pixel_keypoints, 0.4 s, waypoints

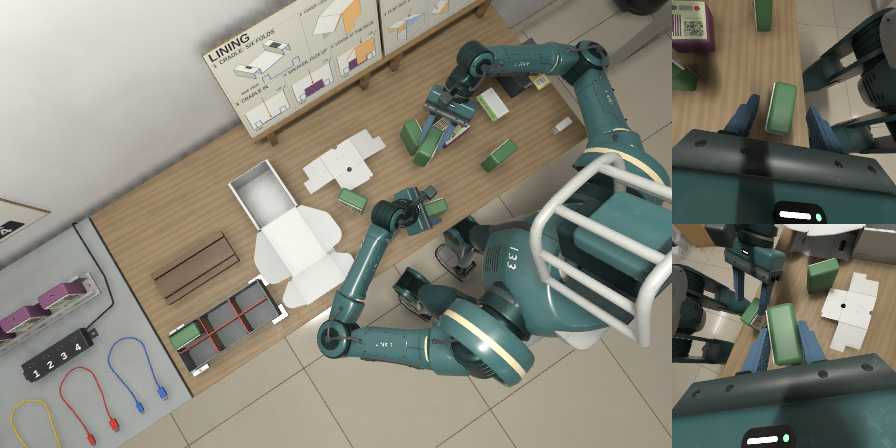R 233 -203 1077, -30 71 64, -89 -44 7, 37. L 252 -42 1167, 64 -12 76, 33 93 -14, 64. Base. Camera 1267, 0 -14 -99

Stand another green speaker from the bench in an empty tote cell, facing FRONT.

R617308499598377501591371498 L571483524601498522589455522 B500500500
